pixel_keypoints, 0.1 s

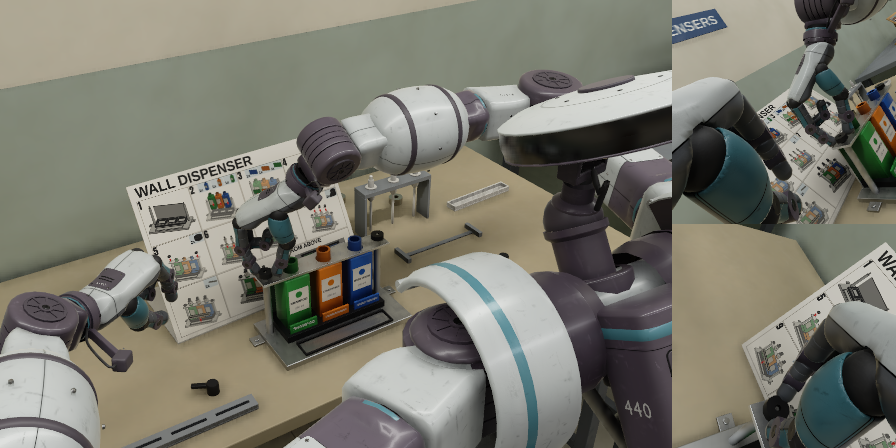R -123 74 1257, 3 86 51, -97 -10 22, 7, tips 21 39 153, 23 78 155, 9 55 87. L -259 122 1074, 20 40 89, -26 90 -35, 4, tips 21 -41 153, 24 -76 155, 8 -54 93. Base. Camera 1671, -2 -85 -52

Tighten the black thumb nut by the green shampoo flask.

R425473496434564496425559499t502510498i502487497m500500496 L291580499324633499331607500t500499500i500500500m500500500 B500500500
